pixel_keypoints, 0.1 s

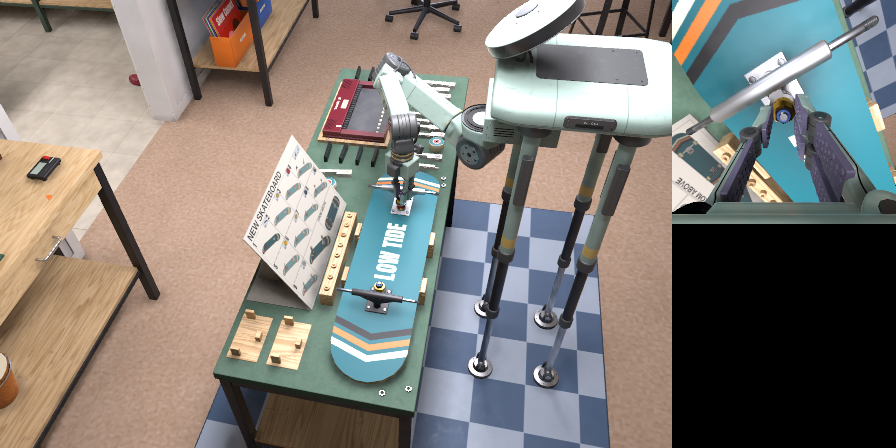R 192 -88 1754, 7 69 72, 71 48 -52, 23. Base. Camera 1346, -7 -69 -72

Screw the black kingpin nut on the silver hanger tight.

R565408500560450498568457502 B500500500
